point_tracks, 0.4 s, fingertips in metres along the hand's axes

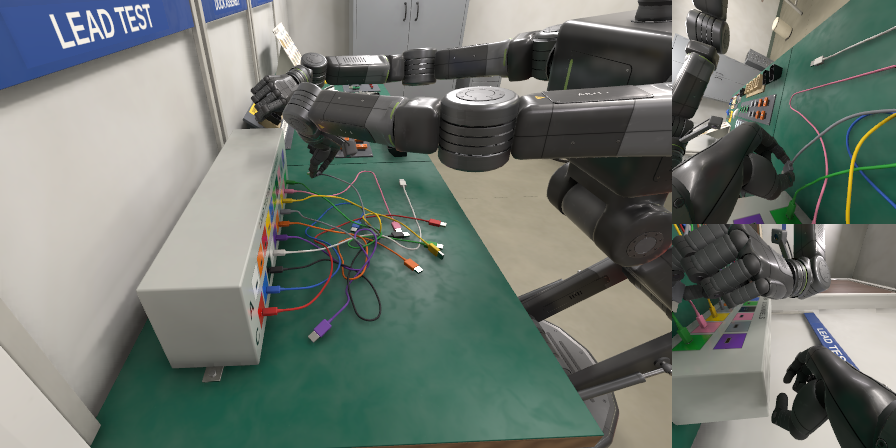R -191 -242 820, -78 62 4, 12 21 -97, 6, tips 17 31 106, 18 62 108, 6 43 74, -10 40 66, -21 39 59. L -44 -126 843, -32 63 71, -57 47 -67, 4, tips 14 -34 124, 16 -59 126, 7 -45 63, -10 -43 56, -22 -42 51. Base. Camera 431, -2 -83 -56
0: (293.4, 86.9, 0.815)
1: (254.2, 120.1, 0.832)
2: (252.9, 119.2, 0.807)
3 thumb: (0.017, 0.031, 0.106)
4 index: (0.018, 0.062, 0.108)
5 middle: (0.006, 0.043, 0.074)
6 ring: (-0.010, 0.040, 0.066)
7 little: (-0.021, 0.039, 0.059)
10: (332.3, 129.8, 0.758)
11: (313.6, 172.3, 0.835)
12: (319.6, 168.7, 0.851)
13 thumb: (0.014, -0.034, 0.124)
14 index: (0.016, -0.059, 0.126)
15 middle: (0.007, -0.045, 0.063)
16 ring: (-0.010, -0.043, 0.056)
17 little: (-0.022, -0.042, 0.051)
base: (0.000, 0.000, 0.000)

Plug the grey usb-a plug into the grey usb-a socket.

3 thumb: (0.017, 0.031, 0.107)
5 middle: (0.006, 0.043, 0.073)
10: (333.2, 125.6, 0.752)
11: (313.0, 168.5, 0.828)
12: (317.7, 165.4, 0.842)
13 thumb: (0.018, -0.062, 0.113)
14 index: (0.021, -0.032, 0.113)
16 ring: (-0.010, -0.043, 0.057)
17 little: (-0.021, -0.042, 0.051)
